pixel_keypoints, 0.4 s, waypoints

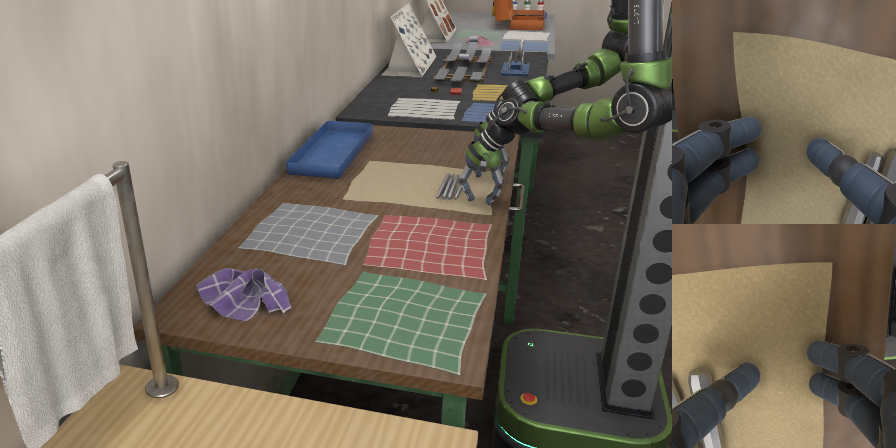R 438 -148 1886, 3 89 45, 96 10 -27, 31, tips 0 -24 145, 12 23 147, -12 24 147. L 385 -74 1742, 3 90 44, -96 -10 27, 30, tips 0 24 146, 12 -23 147, -12 -23 147. Base. Camera 1585, -3 -89 -45

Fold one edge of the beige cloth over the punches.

R652365501638423502659426500t500499500i500501500m500500500 L645396501634458500650460502t500500500i500499500m500499500 B500500500
